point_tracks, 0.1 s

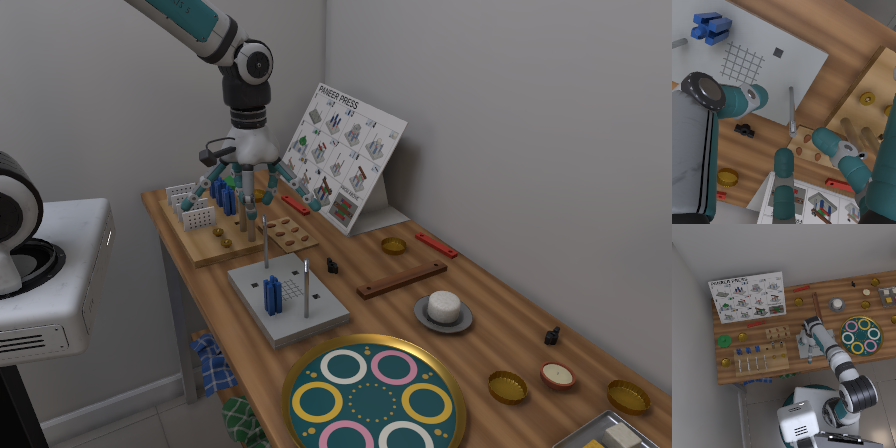R -150 -37 886, -2 88 47, -4 -47 88, 50, tips 0 -34 146, 113 -37 129, 19 27 147, -19 27 147, -113 -37 129. Base. Camera 1416, 3 -87 -49
0: (249.2, 139.9, 0.829)
1: (251.0, 211.6, 0.855)
2: (255.3, 194.9, 0.917)
3: (0.000, -0.034, 0.146)
4: (0.113, -0.037, 0.129)
5: (0.019, 0.027, 0.147)
6: (-0.019, 0.027, 0.147)
7: (-0.113, -0.037, 0.129)
base: (0.000, 0.000, 0.000)

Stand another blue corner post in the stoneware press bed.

0: (242.8, 128.8, 0.880)
1: (240.6, 196.6, 0.907)
2: (252.3, 181.8, 0.968)
5: (0.019, 0.027, 0.146)
6: (-0.020, 0.027, 0.146)
